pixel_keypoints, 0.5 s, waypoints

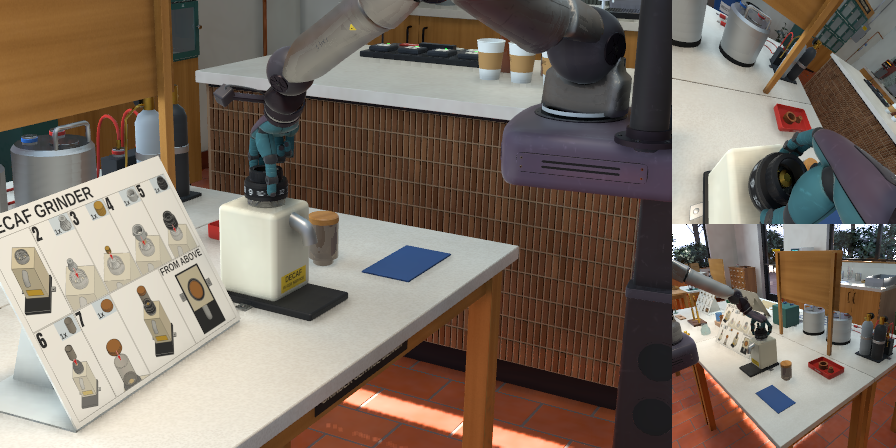R -119 -72 1787, -1 95 31, -30 -29 91, 67, tips 16 5 125, 24 87 126, 6 88 125, -10 40 60, -21 41 54. Base. Camera 675, 1 -95 -30

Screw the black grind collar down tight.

R429332501418443506442429495t499523498i499490500m500489499r500502496l500501497 B500500500
